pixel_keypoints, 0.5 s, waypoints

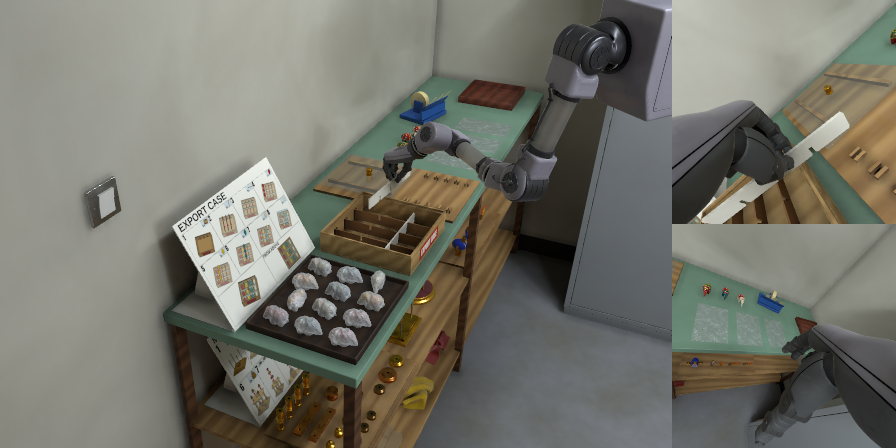R 807 -478 2233, 0 86 51, -45 -46 77, 96, tips 15 -12 123, 26 105 124, 5 106 125, -16 106 122, -40 102 103. L 183 -140 2076, -11 80 58, 79 43 -45, 0, tips 15 -40 123, 21 -53 125, 5 -52 125, -12 -43 55, -28 -40 51. Base. Camera 1081, 0 -86 -51

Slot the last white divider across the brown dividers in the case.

R750228500757290500731275500 L565379501561432501556428501t506463477i498521489m500520487r500501501l500500500 B501540568
